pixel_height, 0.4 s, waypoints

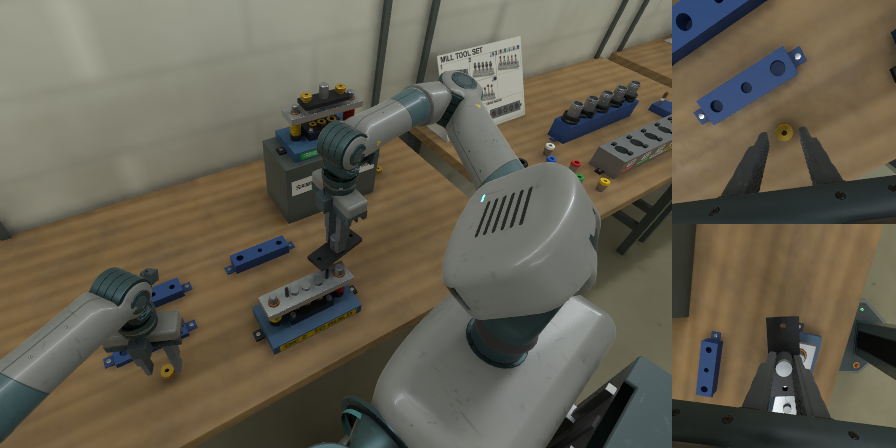R 31 679 596, 0 100 1, 56 1 -83, 24. L -315 818 365, 0 100 0, 99 0 15, 45. Base. Camera 862, 3 72 69, 100 -5 0

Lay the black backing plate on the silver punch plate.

R308265183500525500476 L162365044500500500500 B500500500
